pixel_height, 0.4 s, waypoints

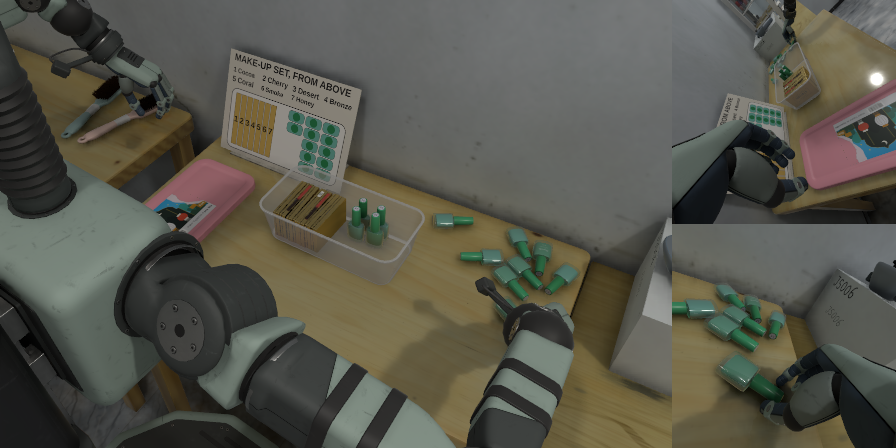R 296 782 539, -15 93 34, 90 -1 43, 12, tips 13 22 104, 12 57 105, 5 37 62, -8 34 55. L -343 620 906, 1 100 1, -99 1 12, 23, tips 12 -22 104, 18 -57 105, 4 -57 106, -11 -57 102. Base. Camera 795, -1 71 70, 100 1 0

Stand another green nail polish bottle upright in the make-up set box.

R527329012500500500492t500505500i501492500m500500500r500500499 L149110175500500500501t500501500i500500500r500501500 B500500500
